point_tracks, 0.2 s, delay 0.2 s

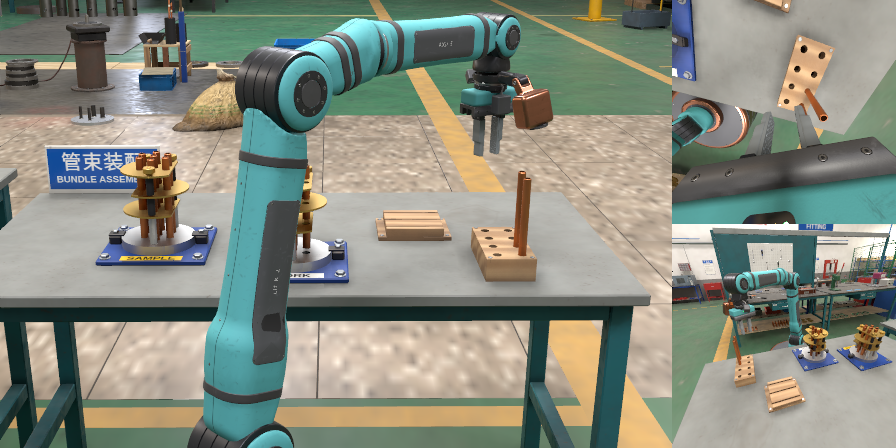R 302 -151 1777, -1 95 32, 86 -16 48, 30. Base. Camera 680, 0 -95 -32
0: (489.4, 88.0, 1.739)
1: (475.8, 149.1, 1.765)
2: (495.4, 146.2, 1.789)
base: (0.000, 0.000, 0.000)

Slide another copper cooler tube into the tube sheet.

0: (526.5, 96.5, 1.740)
1: (512.8, 157.6, 1.766)
2: (531.9, 154.4, 1.790)
